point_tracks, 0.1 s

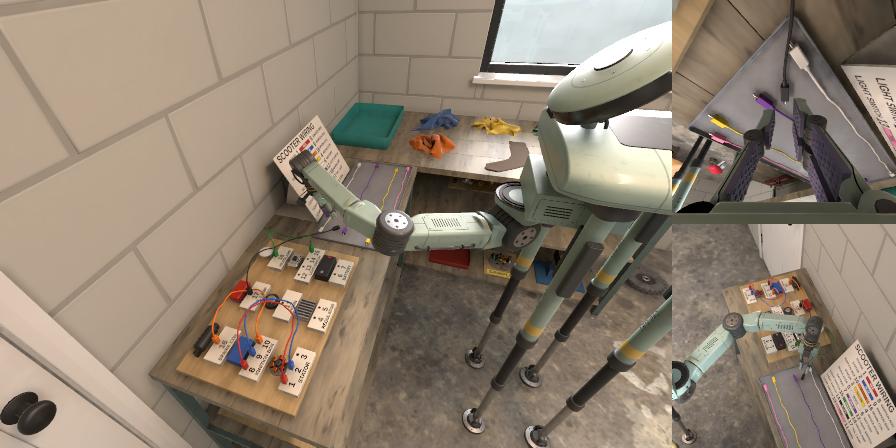R -17 -38 1170, 34 60 72, -47 -55 69, 20. Base. Camera 812, -5 -76 -64
0: (317.9, 190.4, 1.083)
1: (332.9, 215.5, 1.156)
2: (327.9, 209.6, 1.184)
base: (0.000, 0.000, 0.000)

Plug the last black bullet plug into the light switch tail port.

0: (318.4, 192.3, 1.091)
1: (333.4, 217.0, 1.164)
2: (328.4, 211.1, 1.192)
